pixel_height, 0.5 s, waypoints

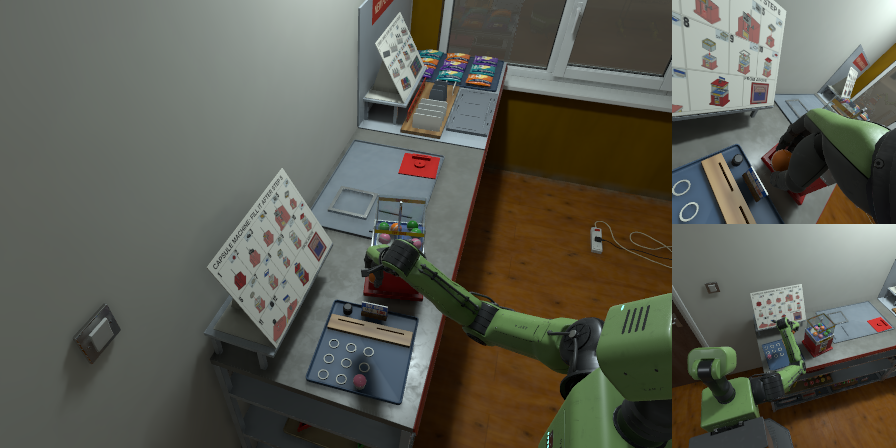R 84 983 866, -4 100 6, -22 -7 97, 29, tips 15 23 124, 24 66 126, 6 68 125, -10 42 57. Base. Camera 1210, -1 67 74, 100 2 0

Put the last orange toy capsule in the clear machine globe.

R404218331511524487486t500512497i499493498m500494498r500500500
